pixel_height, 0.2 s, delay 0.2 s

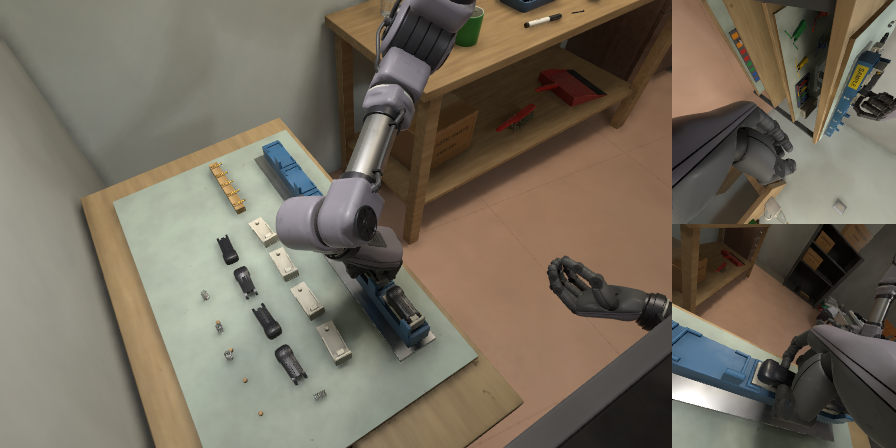R 33 645 406, 0 100 -1, 94 0 34, 10, tips 15 28 108, 22 62 109, 5 45 63, -12 42 56, -28 40 51. L 370 666 412, -60 -40 69, 51 -86 -6, 10, tips 15 -34 124, 22 -59 125, 5 -59 125, -12 -60 122, -31 -61 110. Base. Camera 707, -4 78 62, 100 5 0

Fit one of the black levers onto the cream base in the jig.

R373268061500500500501t500499500i500501500m500500500r500500500l500500500 L561266041500500500499t500500500i500500499m500501499r500500500l500499500
